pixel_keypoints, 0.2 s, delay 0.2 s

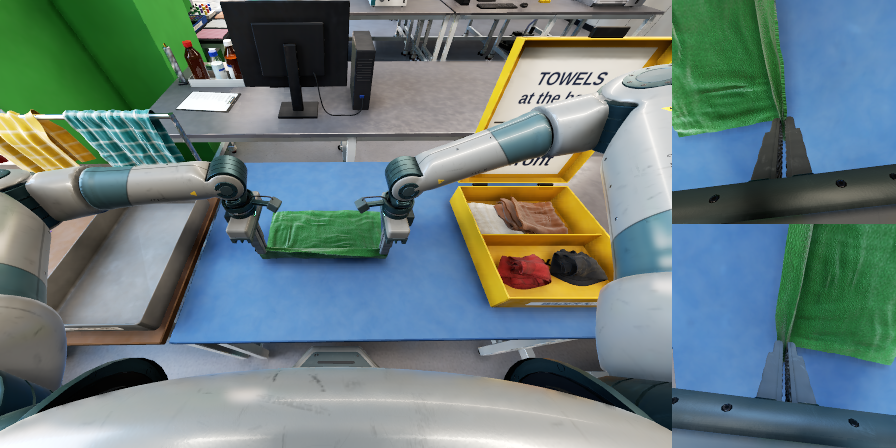R 140 72 654, 0 63 77, 0 -77 63, 5. L -217 70 654, 1 63 78, 0 78 -63, 6. Base. Head 0 54. Camera 656, 0 -58 -81

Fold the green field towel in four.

R551459553546509535545504528 L418458554427508536428502529 B500500500
